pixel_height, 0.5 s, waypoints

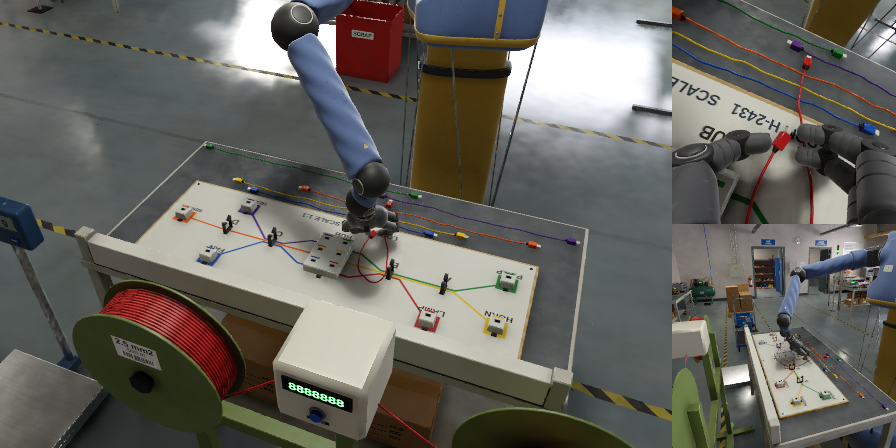R 102 1134 1320, 17 82 55, 99 -15 -7, 27, tips 0 -26 159, 15 24 160, -15 24 160. Base. Camera 1184, 0 64 76, 100 0 0

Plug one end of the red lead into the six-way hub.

R370228049500536500501t500500500i500499500m500501500 B500500500
